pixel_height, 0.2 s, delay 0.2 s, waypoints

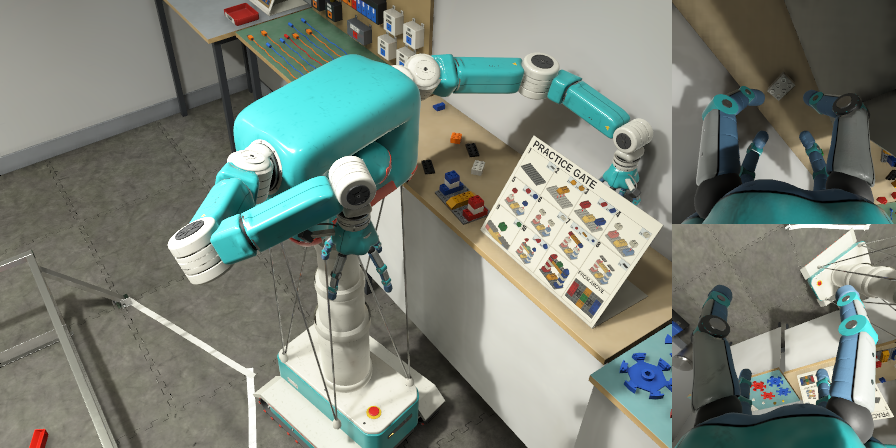R -12 967 936, 0 100 0, 60 0 80, 126, tips 0 -73 123, 72 0 123, 0 72 123, -72 0 123. L 658 1241 1410, -1 100 0, -68 0 -73, 59, tips 0 36 123, 36 0 123, 0 -36 123, -36 0 123. Base. Camera 1375, -3 67 74, 100 5 0

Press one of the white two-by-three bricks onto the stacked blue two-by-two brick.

R355269408500500500500t500500500i500500500r500500500 L607225055500501499501t500500500i501500500m500501500r500500500 B500500501
